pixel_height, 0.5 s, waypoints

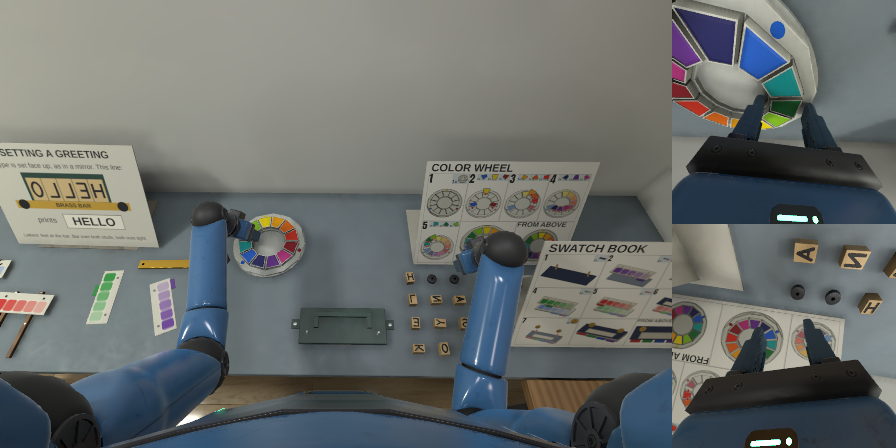R 338 742 366, 12 93 35, -95 20 -23, 53. L -260 813 493, 10 92 37, -96 0 27, 53. Base. Head 0 57. Camera 848, 0 84 54, 100 0 0

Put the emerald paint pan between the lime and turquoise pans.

R469261106 L239228082499497503500 B500500500 E500500
